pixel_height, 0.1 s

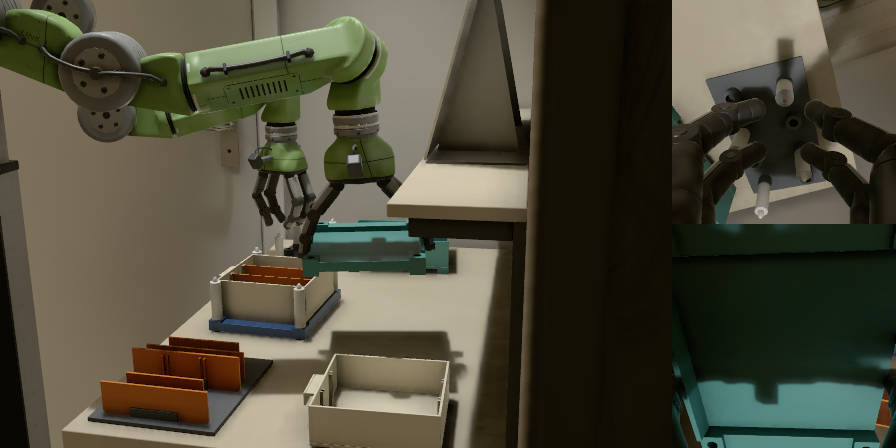R 35 292 1019, 7 100 0, -100 7 7, 126, tips 18 -82 142, 18 83 141, -18 83 141, -18 -83 141. L -105 360 1452, 0 100 0, -82 0 57, 27, tips 19 22 146, 18 -21 146, -18 -21 146, -18 21 146. Base. Camera 447, -1 25 97, 100 2 0

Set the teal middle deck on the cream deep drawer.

R355207204500502502500t500513505i500480507m500478508r500517507 L283218087500500500501t500500500i500500500m500500500r500500500 B500500500
